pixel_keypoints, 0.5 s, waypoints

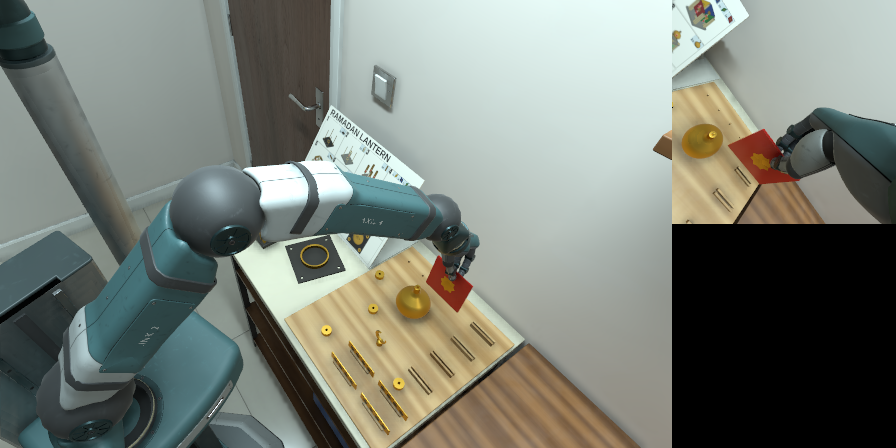R 245 101 844, 5 80 59, 74 -43 51, 0, tips 15 39 124, 24 54 125, 6 52 126. Base. Camera 943, 3 -68 -73

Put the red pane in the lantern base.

R625502500614575500620568500t500509497i499497499m500496498 B463500503
